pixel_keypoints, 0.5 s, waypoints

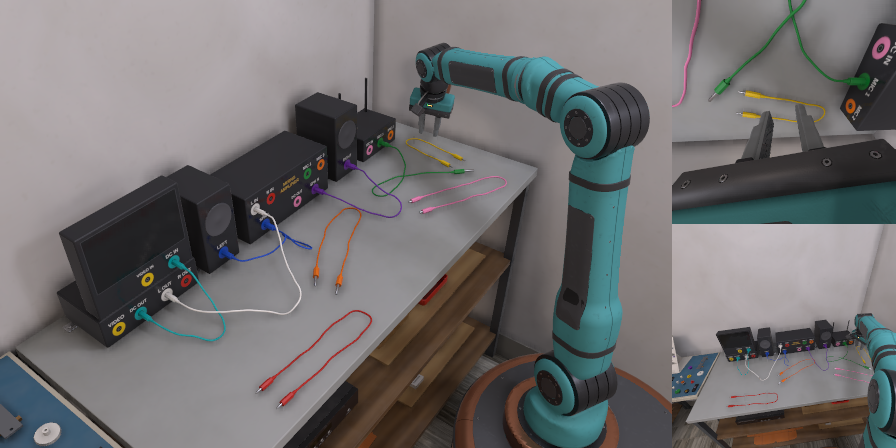R 258 -262 1734, 3 63 77, -94 -25 24, 29. Camera 955, -2 -80 -60

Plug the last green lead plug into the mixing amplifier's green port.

R594319495613372481601363495
